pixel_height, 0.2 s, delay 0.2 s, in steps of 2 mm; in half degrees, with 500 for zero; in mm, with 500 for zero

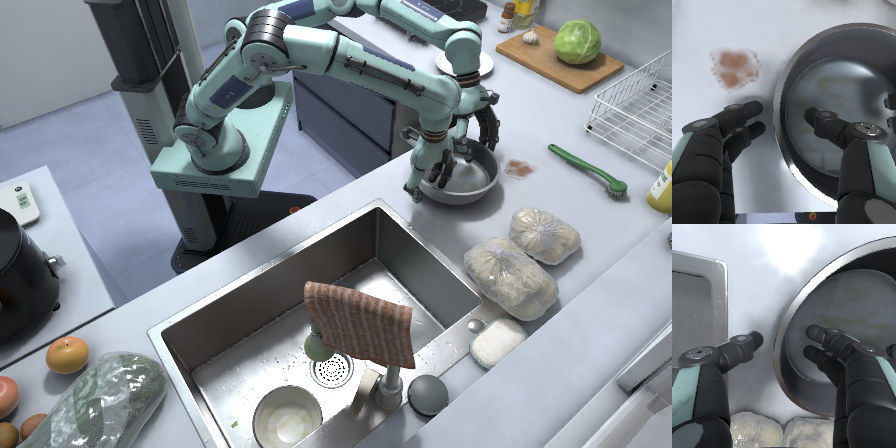R 214 841 834, 5 100 5, 73 -7 68, 55, tips 0 -39 176, 15 38 178, -15 38 178. L 366 836 970, 23 89 -39, -75 -9 -65, 53, tips 0 39 177, 15 -37 178, -15 -37 178. Camera 1741, -2 76 65, 100 2 0

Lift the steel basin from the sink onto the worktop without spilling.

R427184455500500500501t500500500i500501500m500501500 L477146457500500500501t500500500i500500500m500499500
